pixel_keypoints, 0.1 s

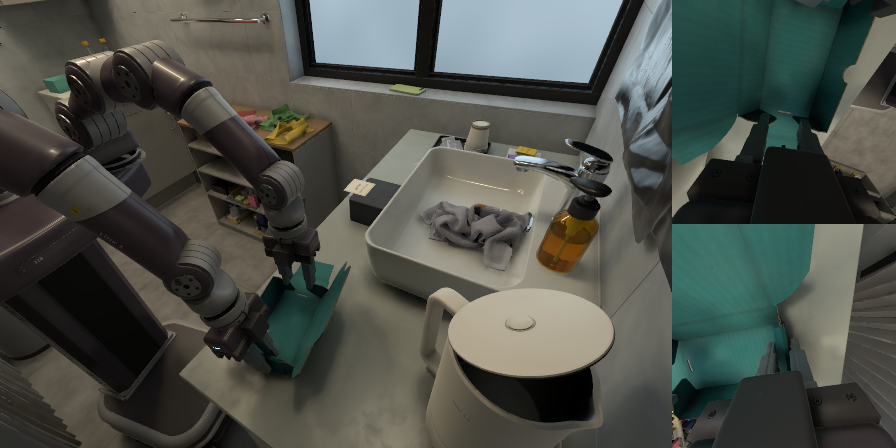R -125 237 557, 33 78 53, -33 62 -71, 20. L -77 114 655, 7 80 60, -94 -14 30, 42. Base. Camera 559, -7 -76 -64

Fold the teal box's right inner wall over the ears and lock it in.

R395635501434685497424712504 L452517510453581505473586512 B500500500
